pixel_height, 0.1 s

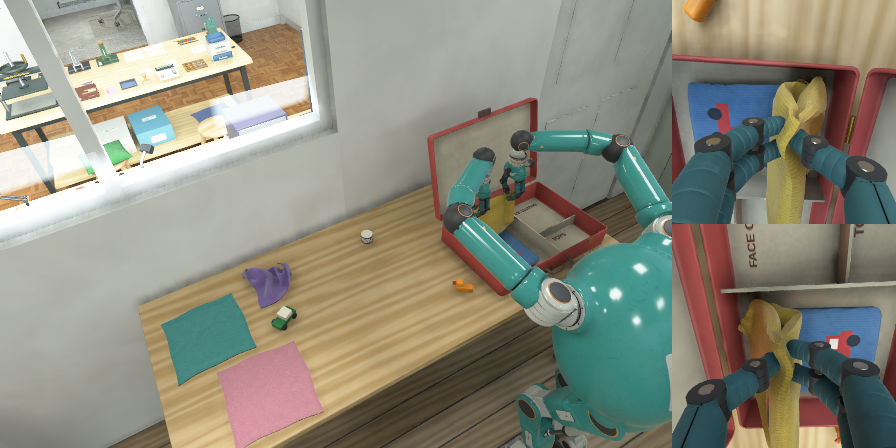R 550 1132 1352, -1 100 1, 47 1 -88, 2, tips 0 -10 145, 12 10 146, -12 9 146. L 408 1137 1273, -1 100 0, -47 0 88, 0, tips 0 11 144, 12 -6 146, -12 -6 146. Base. Camera 1334, -6 67 74, 100 9 0

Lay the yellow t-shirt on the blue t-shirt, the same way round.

R511198191500500500498t500529482i500477488m500479489 L477216185500500500500t500473485i500523487m500522487 B500500500
